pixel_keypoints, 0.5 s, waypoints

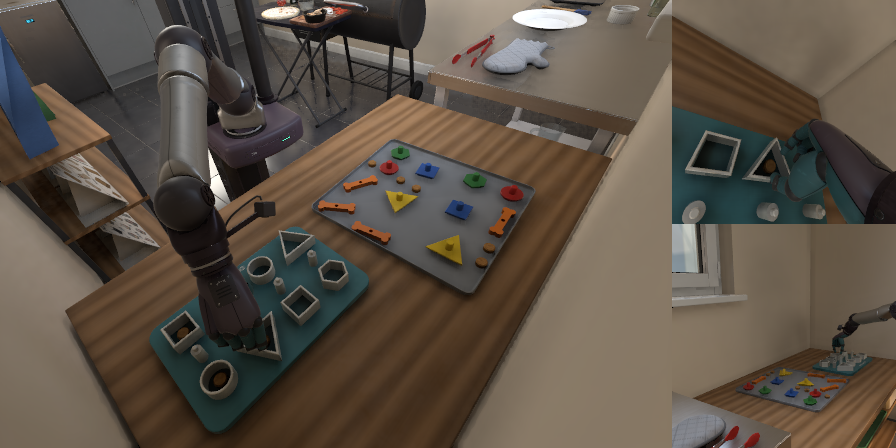R -131 178 537, 7 69 72, 47 62 -63, 18, tips 15 24 124, 15 70 125, 7 45 71, -10 40 65, -21 39 58. Base. Camera 564, -7 -69 -72

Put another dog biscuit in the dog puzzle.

R403576477421627478427651483t500501500i500500500m500499503r500500501l500500501 B500500500
